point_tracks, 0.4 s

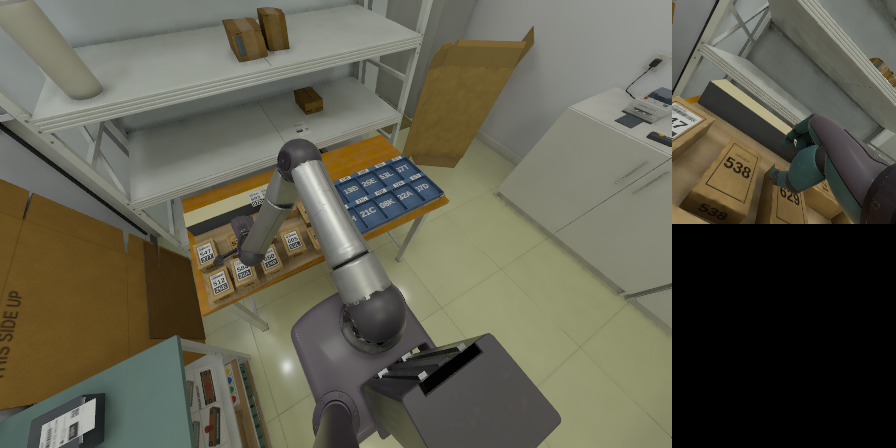R -371 23 889, -24 13 96, -42 -91 2, 22, tips 15 21 125, 15 73 126, 6 43 74, -10 40 66, -21 39 60. Base. Camera 1618, 0 -56 -83
0: (236.0, 225.3, 0.774)
1: (243.8, 233.6, 0.889)
2: (239.4, 224.1, 0.890)
3: (0.015, 0.021, 0.125)
4: (0.015, 0.073, 0.126)
5: (0.006, 0.043, 0.074)
6: (-0.010, 0.040, 0.066)
7: (-0.021, 0.039, 0.060)
base: (0.000, 0.000, 0.000)

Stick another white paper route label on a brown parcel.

0: (255.6, 207.9, 0.835)
1: (258.4, 213.3, 0.953)
2: (254.2, 204.2, 0.946)
5: (0.006, 0.043, 0.075)
6: (-0.011, 0.041, 0.066)
